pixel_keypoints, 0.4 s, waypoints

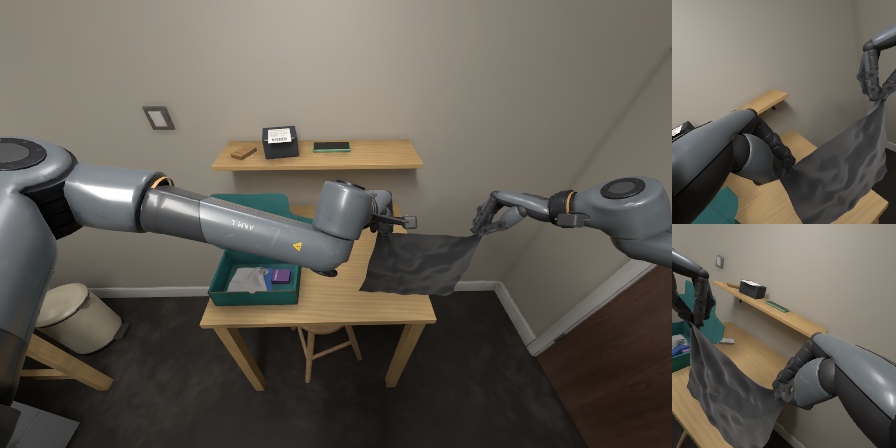R 317 10 557, -37 62 70, -28 -79 55, 0, tips 16 40 124, 24 49 124, 6 52 127, -13 48 121. L 110 11 553, 32 60 73, -22 80 -56, 0, tips 13 -41 124, 24 -49 125, 6 -51 125, -13 -47 121. Base. Head 0 42. Camera 1532, 0 -75 -67

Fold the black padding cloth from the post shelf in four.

R687447514643510511638499511t506532485i499483492m500488494r500500500 L537448514547510511548499511t507470486i498518491m500509495r500499500 B491500500 E499500
